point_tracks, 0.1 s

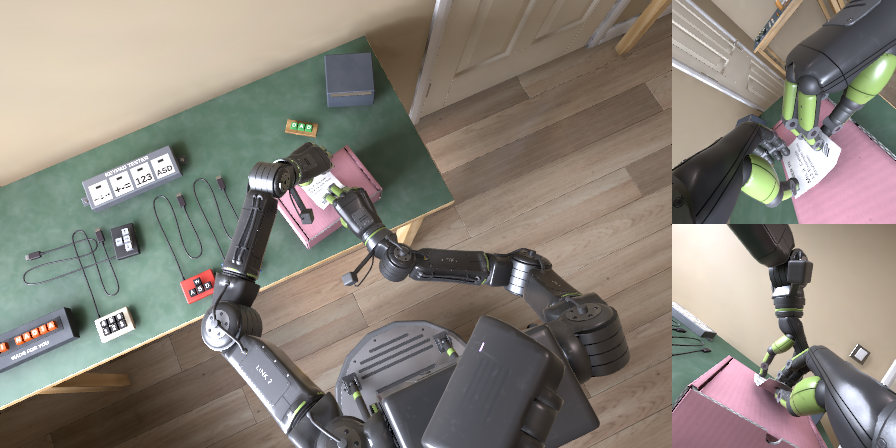R -9 -58 1305, -41 -36 84, -43 -73 -53, 0, tips 15 43 123, 24 53 124, 6 54 124, -10 43 56, -22 42 51. L -51 -114 1335, -7 11 99, -80 58 -12, 34, tips 15 -23 124, 21 -71 125, 4 -71 125, -13 -72 121, -27 -74 110. Base. Camera 1349, -2 -26 -96
0: (354.4, 216.1, 1.205)
1: (332.9, 201.0, 1.311)
2: (329.1, 194.4, 1.300)
3: (0.015, 0.043, 0.123)
4: (0.024, 0.053, 0.124)
5: (0.006, 0.054, 0.124)
6: (-0.010, 0.043, 0.056)
7: (-0.022, 0.042, 0.051)
10: (314.7, 162.8, 1.216)
11: (303.6, 180.7, 1.332)
12: (322.2, 167.5, 1.338)
13: (0.015, -0.023, 0.124)
14: (0.021, -0.071, 0.125)
15: (0.004, -0.071, 0.125)
16: (-0.013, -0.072, 0.121)
17: (-0.027, -0.074, 0.110)
base: (0.000, 0.000, 0.000)

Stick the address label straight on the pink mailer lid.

0: (353.1, 214.8, 1.206)
1: (331.7, 199.9, 1.311)
2: (327.9, 193.2, 1.301)
3: (0.016, 0.051, 0.120)
4: (0.023, 0.048, 0.122)
5: (0.006, 0.050, 0.122)
6: (-0.011, 0.043, 0.055)
7: (-0.022, 0.041, 0.052)
10: (314.9, 164.7, 1.225)
11: (303.9, 182.2, 1.341)
12: (322.4, 169.0, 1.347)
13: (0.015, -0.022, 0.124)
15: (0.004, -0.072, 0.126)
17: (-0.027, -0.075, 0.110)
